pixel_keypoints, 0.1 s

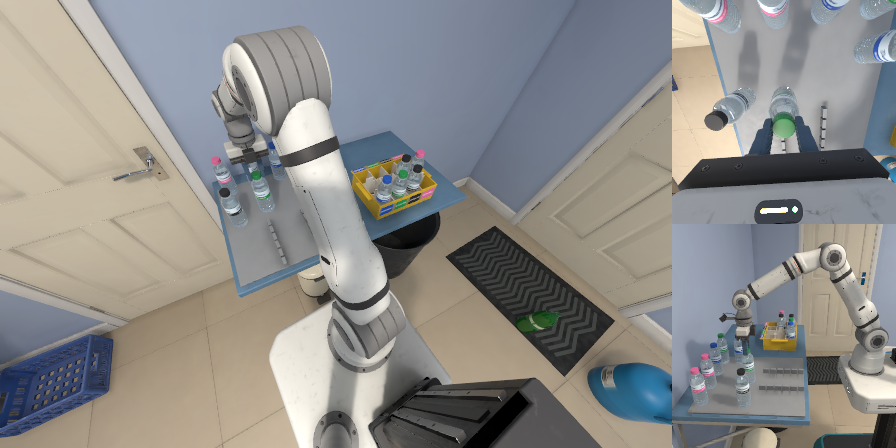R -261 -161 733, -1 60 80, 89 -36 28, 31. Base. Camera 692, 0 -60 -80

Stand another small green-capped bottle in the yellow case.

R416363477421417482433412478
